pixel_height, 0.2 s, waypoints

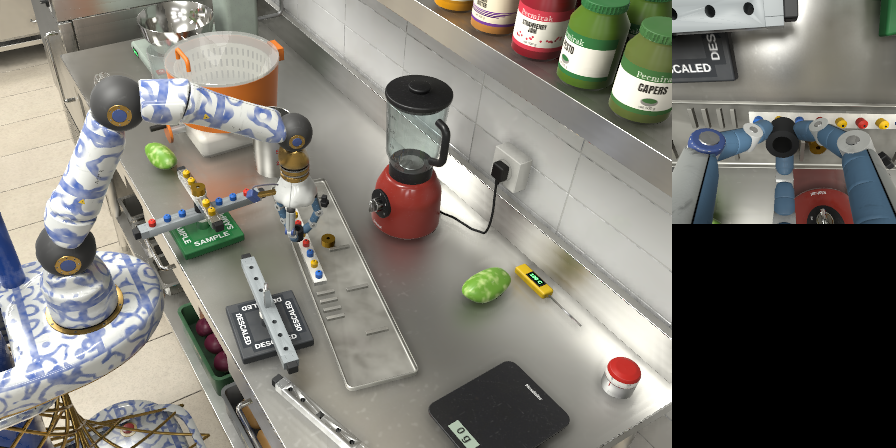R -67 980 1115, 1 100 0, 20 0 98, 22, tips 0 -20 146, 16 9 146, -16 10 146. Base. Camera 1107, 1 65 76, 100 -2 0

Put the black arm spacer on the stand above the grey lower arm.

R286240149499500501485t500515493i481489489m518489490 B500500500
